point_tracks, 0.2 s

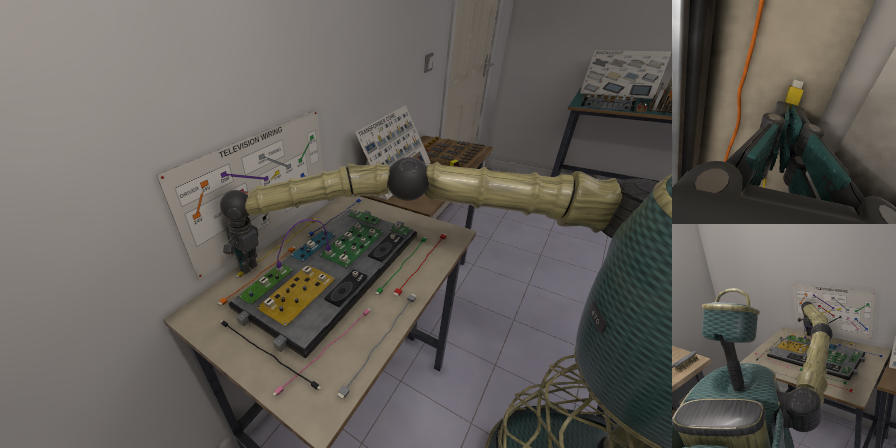R -283 132 1099, -1 80 60, -81 -36 46, 3. Base. Camera 718, -7 -83 -55
0: (241.3, 235.0, 1.027)
1: (249.6, 265.4, 1.094)
2: (244.7, 262.5, 1.105)
base: (0.000, 0.000, 0.000)

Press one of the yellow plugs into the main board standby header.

0: (241.5, 235.0, 1.026)
1: (249.5, 265.3, 1.094)
2: (245.2, 262.7, 1.104)
